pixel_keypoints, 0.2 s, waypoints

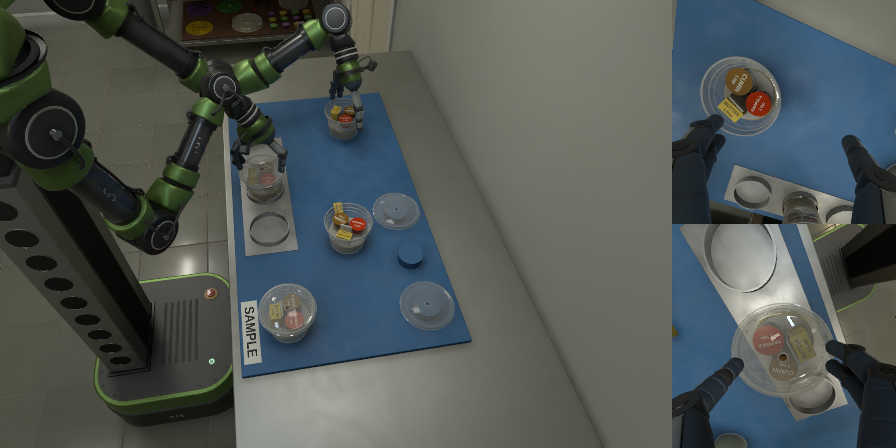R -193 -152 1235, -2 63 78, -98 -15 10, 89, tips 0 -53 145, 12 53 146, -12 53 146. L 32 -317 1326, -1 61 79, 44 72 -54, 126, tips 0 73 145, 12 -72 146, -12 -72 146. Base. Camera 985, 2 -62 -78

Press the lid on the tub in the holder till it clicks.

R421363509442420509408413508t500509501i500493501m500492501 L512272501523351500499305500t500500500i500500500m500500500 B500500500
